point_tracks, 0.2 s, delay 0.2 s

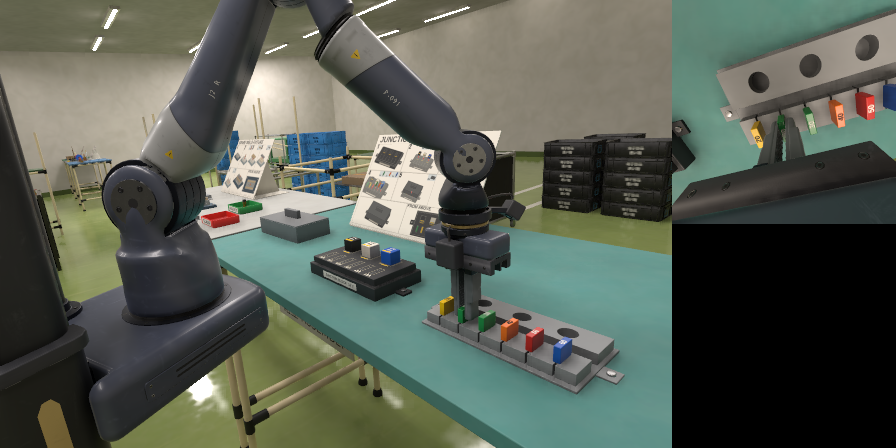R 192 125 582, 10 96 25, 59 15 -80, 8. Base. Camera 1173, -9 -96 -25
0: (463.8, 229.6, 0.552)
1: (457.5, 304.6, 0.593)
2: (473.4, 310.5, 0.571)
base: (0.000, 0.000, 0.000)

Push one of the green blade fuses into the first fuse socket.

0: (463.6, 224.9, 0.551)
1: (459.3, 301.1, 0.589)
2: (471.1, 305.3, 0.573)
